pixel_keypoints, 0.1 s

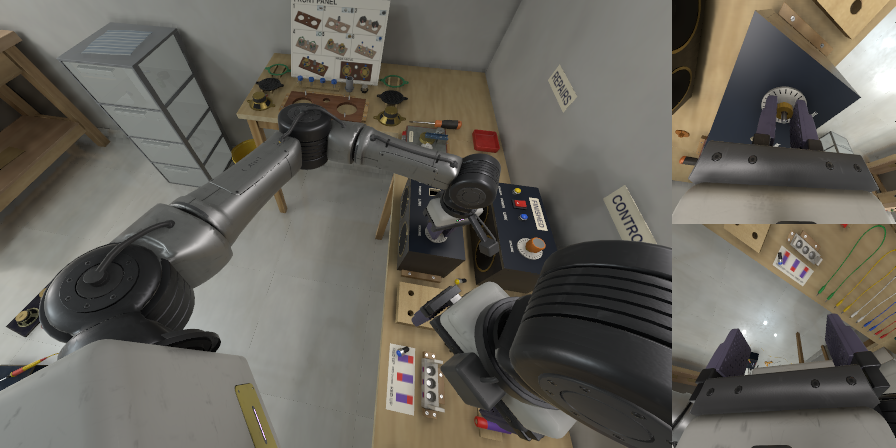R 138 144 268, 0 51 86, 54 73 -43, 94. L 245 13 580, 0 51 86, -97 20 -12, 20. Base. Camera 654, 0 -51 -86

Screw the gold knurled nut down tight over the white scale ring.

R702681500 L623463499597506505606508493 B500500500
